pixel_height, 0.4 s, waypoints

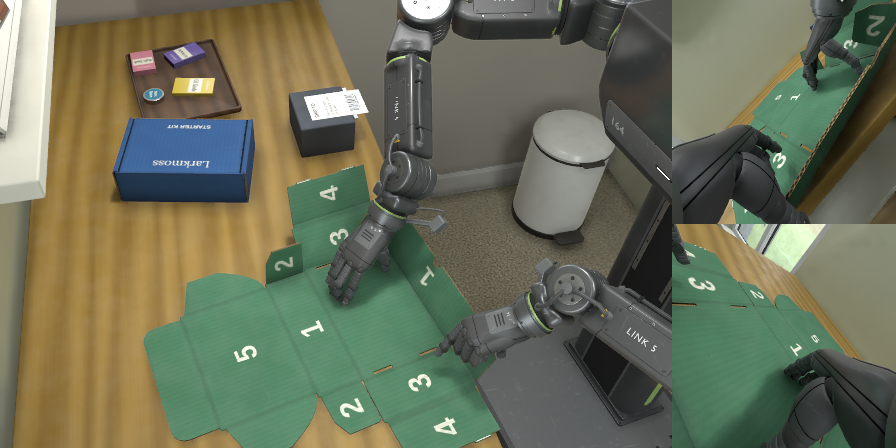R 61 946 726, -2 100 -2, -71 -3 -70, 81, tips 13 -10 102, 17 88 105, 4 91 105, -11 90 102, -24 88 86. L 216 918 575, -14 99 -1, 99 14 7, 61, tips 13 11 103, 13 -88 104, 5 -37 63, -8 -34 55, -18 -33 50. Base. Camera 958, 1 74 67, 100 -1 0

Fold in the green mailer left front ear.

R362287000501500498500t504504501i500501500m501501502r500499499l500501499 L465354040500500500501t500500500i501499500m500500500r500500500l499501501 B500500500
